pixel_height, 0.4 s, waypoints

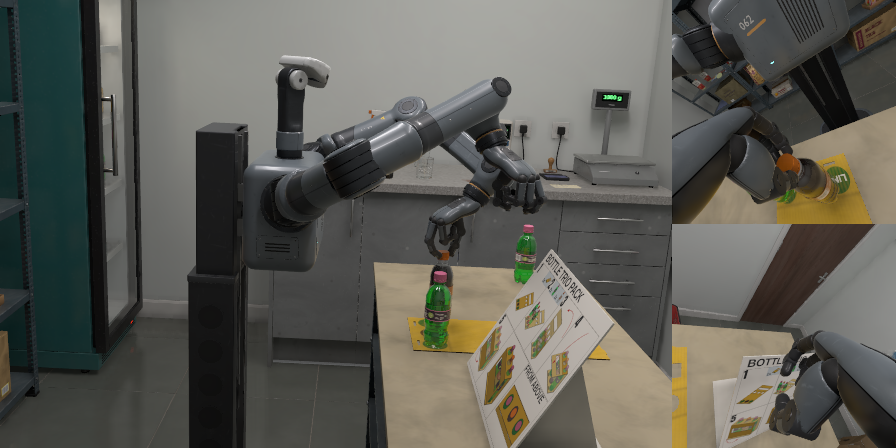R 374 325 1490, 0 100 0, 69 0 -72, 12, tips 17 27 107, 26 66 109, 6 44 75, -13 40 67. L 273 472 1721, 0 100 0, 96 1 27, 19, tips 17 -29 123, 25 -65 124, 6 -64 124, -14 -42 56. Base. Camera 663, 1 24 97, 100 -4 0

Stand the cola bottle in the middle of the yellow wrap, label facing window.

R514212340500500500501t500500500i500500500m500500500r500500500 L440252191500465500485t504471488i499518494m500513494r500500500 B500500500
